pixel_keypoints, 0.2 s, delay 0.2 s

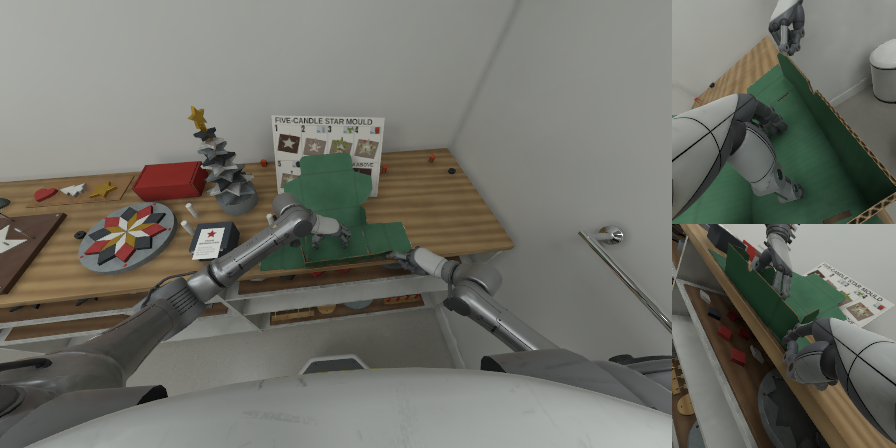R 232 149 751, -22 37 90, -66 -74 15, 0, tips 27 86 102, 31 119 131, 5 43 70, -10 41 63. L -20 77 784, 1 59 81, -98 15 -10, 83, tips 11 -2 134, 24 -99 136, 6 -103 135, -11 -102 131. Base. Head -4 53. Camera 692, 0 -60 -80

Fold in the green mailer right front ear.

R588545511571563508565556508t500500500i500500500m500500499r500500500 L492506516481538514505532513t500491500i500504500m500504500r500500500 B500500500 E500500
